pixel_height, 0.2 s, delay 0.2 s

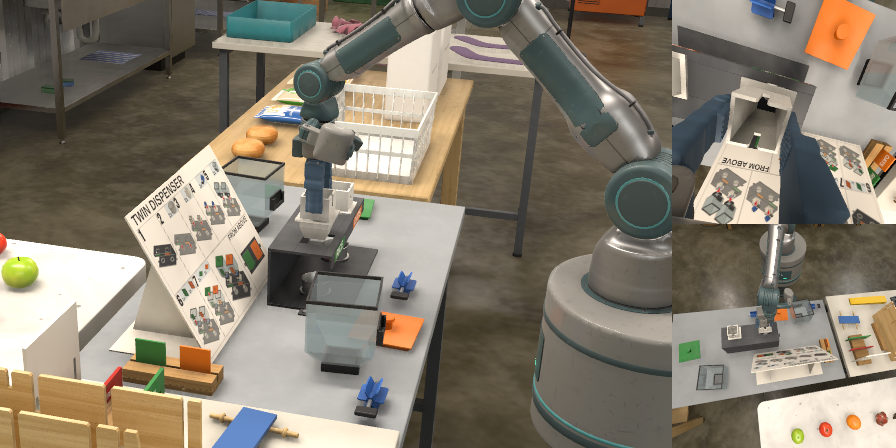R -11 682 1742, 0 100 0, -24 0 -97, 59. Base. Camera 888, 2 38 92, 100 -4 0

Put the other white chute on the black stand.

R315207201499499501490 B500500500
